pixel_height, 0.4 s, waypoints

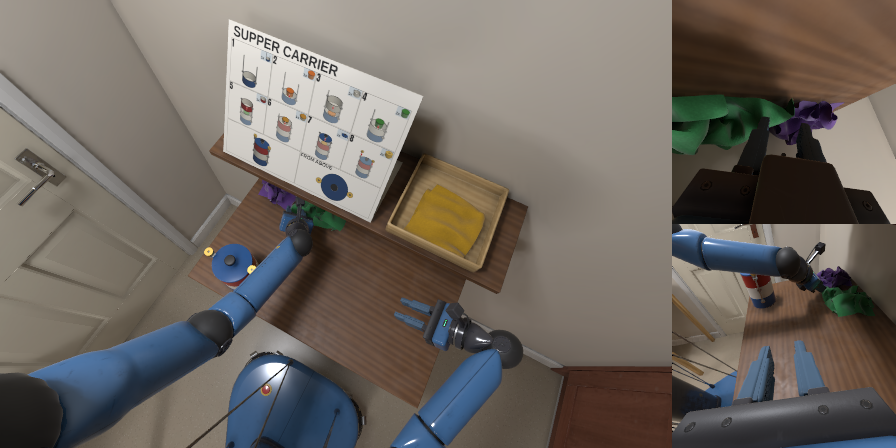R 178 813 126, -78 46 42, 47 0 88, 27. L -121 984 468, -15 67 73, -94 -33 11, 36. Base. Camera 1037, 2 92 40, 100 -2 0

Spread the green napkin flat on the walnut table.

R402309225 L293209028499501501500 B500500500
